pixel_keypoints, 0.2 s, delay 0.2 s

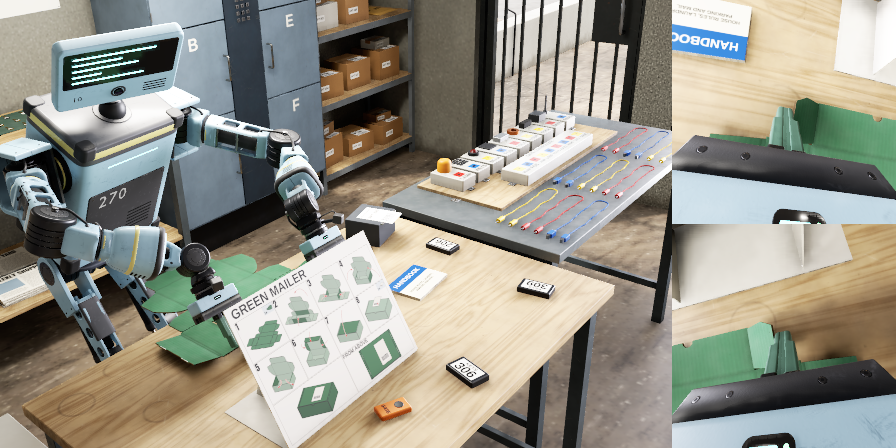R -231 267 1699, 47 89 -1, -68 34 -65, 0. L 10 135 1940, 48 88 -1, -66 35 -66, 0. Base. Camera 1021, -5 -90 -44

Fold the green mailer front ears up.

R386587510418648515411655516 L472518484486584478493580481 B500500500
